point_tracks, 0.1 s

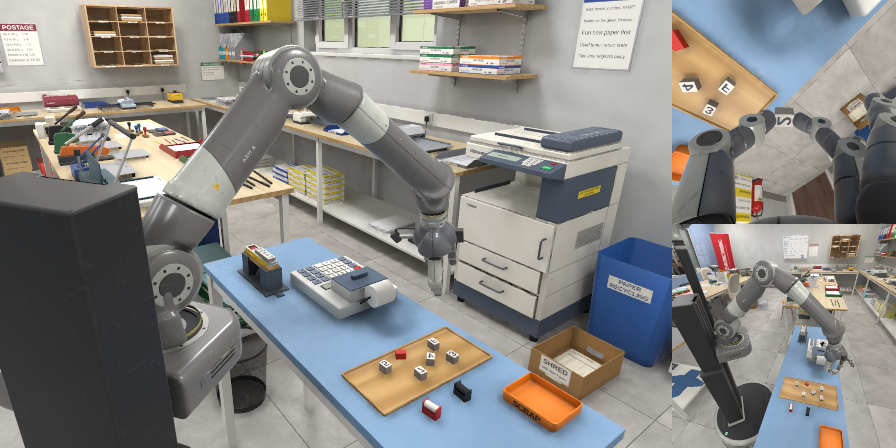R 252 144 1166, 16 86 48, 25 -51 82, 19, tips 0 -22 175, 30 100 175, 0 20 177, -30 99 175. Base. Camera 694, 0 -93 -36
0: (434.2, 240.2, 1.108)
1: (436.6, 286.1, 1.150)
2: (437.7, 276.5, 1.182)
3: (0.000, -0.022, 0.175)
4: (0.030, 0.100, 0.175)
5: (0.000, 0.020, 0.177)
6: (-0.030, 0.099, 0.175)
base: (0.000, 0.000, 0.000)

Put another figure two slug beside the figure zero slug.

0: (410.8, 231.8, 1.135)
1: (419.1, 270.7, 1.196)
2: (420.5, 264.1, 1.213)
3: (0.000, -0.014, 0.173)
4: (0.030, 0.099, 0.175)
5: (0.000, 0.008, 0.173)
6: (-0.030, 0.097, 0.175)
